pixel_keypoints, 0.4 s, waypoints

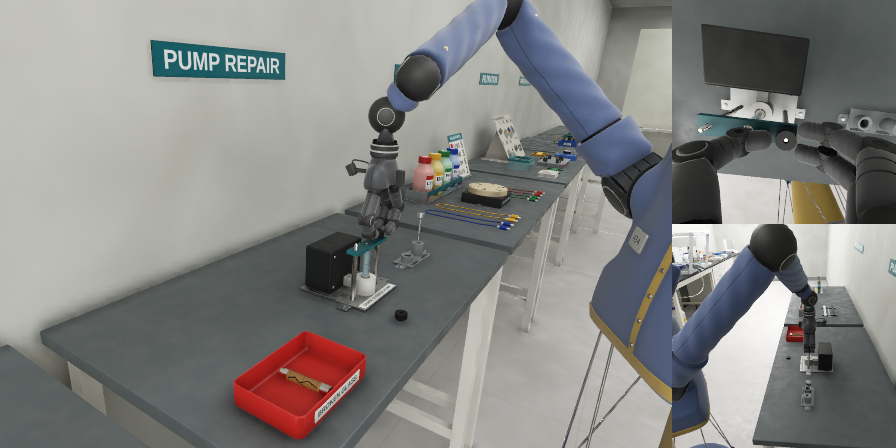R 95 24 1026, -4 95 31, 50 -25 83, 27, tips 0 -26 159, 15 24 160, -15 24 160. Camera 1289, 4 -95 -31

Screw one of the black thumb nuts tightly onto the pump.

R546437501546521496537508505t500500500i500500500m500500500
